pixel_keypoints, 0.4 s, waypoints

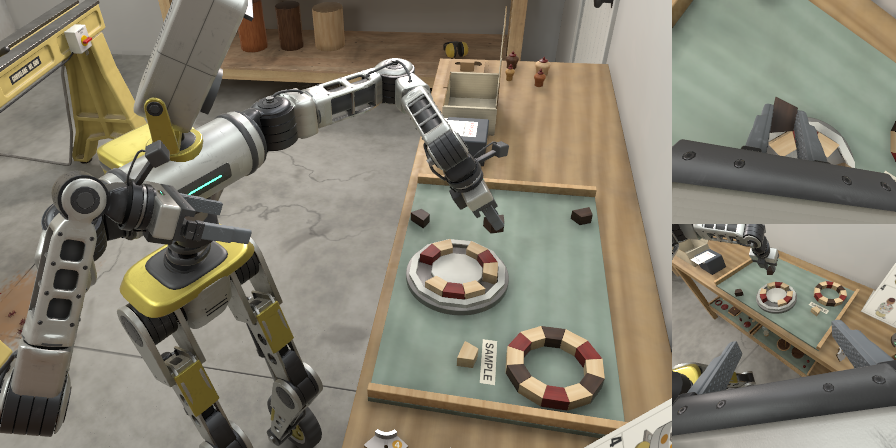R -162 -5 920, 81 15 56, 49 35 -80, 110. L 326 -12 1275, 56 60 56, 12 62 -78, 27. Base. Camera 925, -7 -78 -63

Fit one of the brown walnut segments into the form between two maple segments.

R312474500377472500407518500 L597439523624510514625494507 B500500500
